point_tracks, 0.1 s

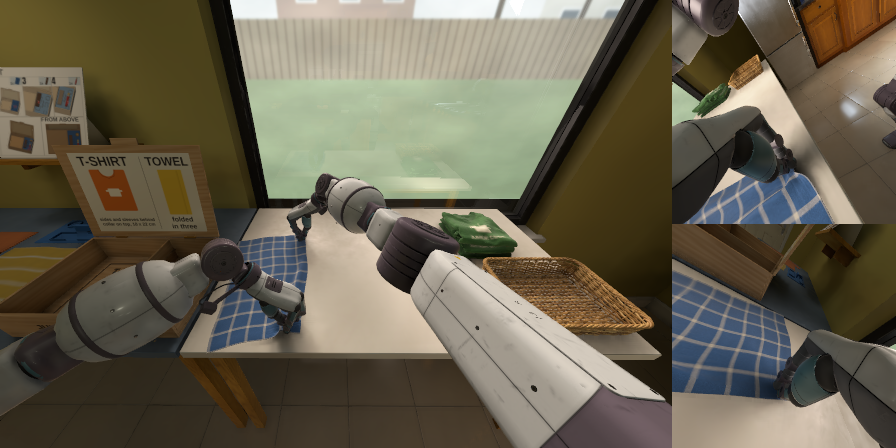R -140 49 911, -1 82 58, -97 -14 18, 0, tips 20 54 153, 32 62 155, 5 59 154. L -129 267 600, 2 82 57, -100 3 0, 0, tips 19 -55 152, 35 -56 153, 5 -61 155. Base. Head 0 35. Camera 582, 0 -82 -57
0: (298.3, 210.0, 0.842)
1: (303.0, 235.4, 0.910)
2: (298.3, 234.7, 0.913)
3: (0.020, 0.054, 0.153)
4: (0.032, 0.062, 0.155)
5: (0.005, 0.059, 0.154)
10: (279.5, 293.8, 0.531)
11: (283.2, 322.6, 0.600)
12: (290.7, 322.4, 0.600)
13: (0.019, -0.055, 0.152)
14: (0.035, -0.056, 0.153)
15: (0.005, -0.061, 0.155)
base: (0.000, 0.000, 0.000)
head: (0.000, 0.609)

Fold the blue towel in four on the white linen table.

0: (297.9, 208.0, 0.838)
1: (302.7, 233.7, 0.905)
2: (298.1, 233.0, 0.909)
3: (0.022, 0.049, 0.152)
4: (0.030, 0.067, 0.154)
5: (0.004, 0.075, 0.156)
10: (279.7, 294.5, 0.533)
11: (283.3, 323.3, 0.601)
12: (290.8, 323.1, 0.601)
13: (0.024, -0.079, 0.142)
14: (0.029, -0.045, 0.147)
15: (0.007, -0.052, 0.150)
